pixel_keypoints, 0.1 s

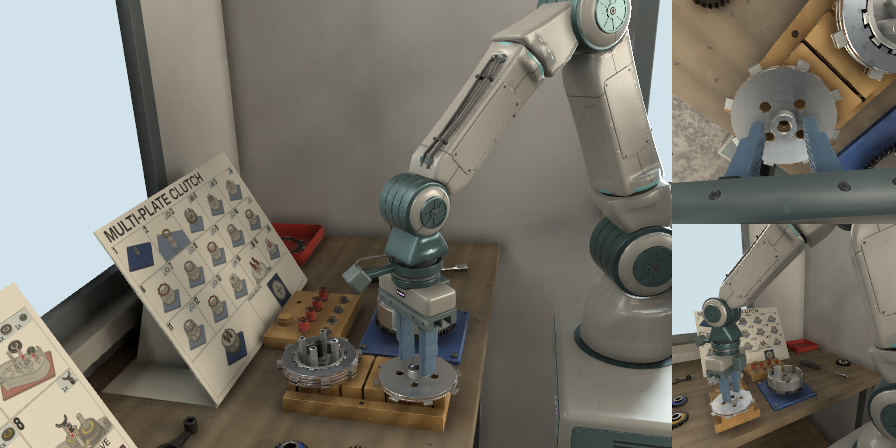R 111 184 931, 6 93 36, -50 -28 82, 36. Base. Camera 1402, -6 -93 -35

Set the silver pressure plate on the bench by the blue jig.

R578592505 B500500500
